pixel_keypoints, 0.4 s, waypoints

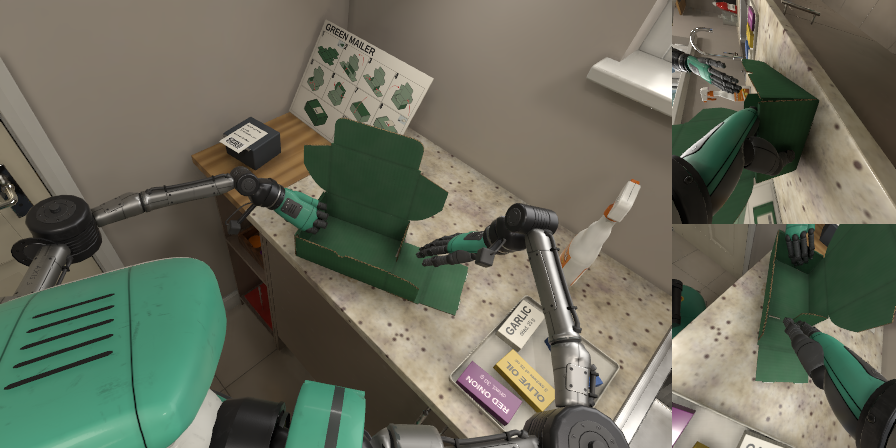R 256 118 843, 9 81 59, -67 -39 63, 30, tips 56 104 74, 26 144 96, 4 153 102, -18 144 97, -40 123 85. L -56 -4 1009, 32 10 94, -80 -51 32, 3, tips 17 -37 124, 23 -56 126, 4 -54 124, -12 -51 122, -27 -52 109. Base. Camera 1708, 5 -65 -76

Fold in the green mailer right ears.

R640561438643638446616619443t500500500i501500500m500500500r500501499l501501500 L457493509474499507479504509t502469484i497520491m501506496r500503499l500500500 B500500500
